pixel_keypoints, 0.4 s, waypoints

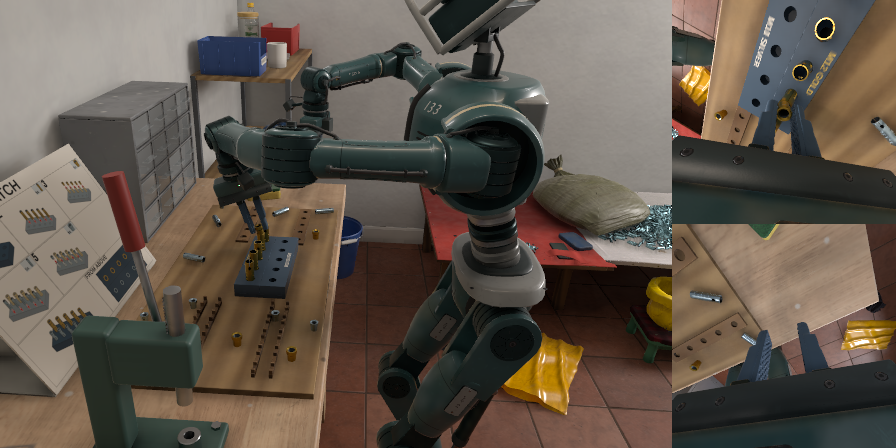R -57 -177 1474, -3 91 42, 31 -39 86, 32. L -167 2 1165, 26 85 45, -95 30 -2, 17. Base. Camera 598, 3 -91 -42

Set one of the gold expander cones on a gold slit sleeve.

R478336500475405500481397500 L422423504419501500429500502
